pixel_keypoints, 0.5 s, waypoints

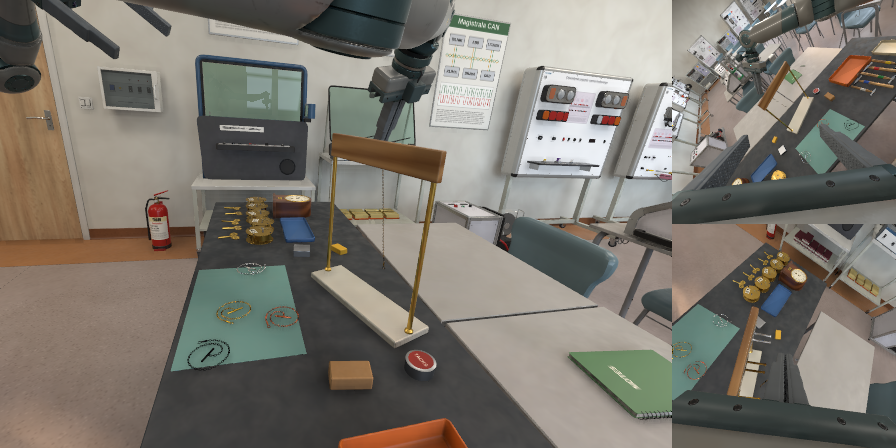R 102 -194 740, -20 60 77, 82 -33 47, 3. L -364 -346 598, 77 59 26, -29 68 -68, 128. Camera 424, 7 -94 -33

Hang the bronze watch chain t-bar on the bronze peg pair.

R562302497542375499547372495 L241148501
